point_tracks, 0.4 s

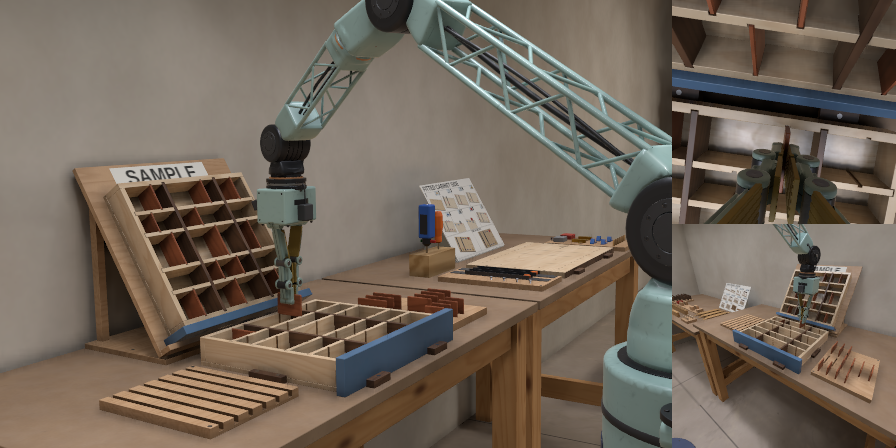R -105 157 1791, 2 99 12, 55 -11 83, 3. Camera 477, -2 -99 -12
0: (286.9, 240.0, 1.777)
1: (285.2, 293.5, 1.781)
2: (291.4, 291.6, 1.801)

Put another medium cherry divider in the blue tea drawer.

0: (287.2, 241.4, 1.777)
1: (286.0, 294.7, 1.783)
2: (291.3, 293.1, 1.800)
